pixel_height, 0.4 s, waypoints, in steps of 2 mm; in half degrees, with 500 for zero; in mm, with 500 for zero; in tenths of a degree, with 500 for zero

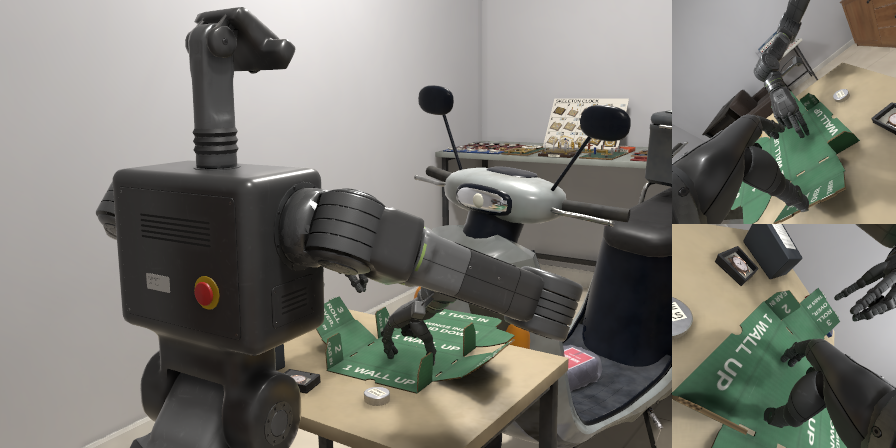R 128 602 1433, 12 98 17, -82 0 58, 74, tips 15 2 124, 24 91 125, 6 92 125, -10 40 66, -21 40 59. L -13 492 1551, 21 97 -15, -79 26 56, 96, tips 16 11 123, 23 -105 124, 7 -101 126, -10 -40 66, -22 -39 60. Base. Camera 1407, -1 22 98, 100 4 0

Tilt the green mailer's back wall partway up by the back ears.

R415342415500499501478t500513500i500488500m500489500r500500500l500500500 L345289455500500500484t499487501i500512501m500508500r500499499l500500500 B500500500
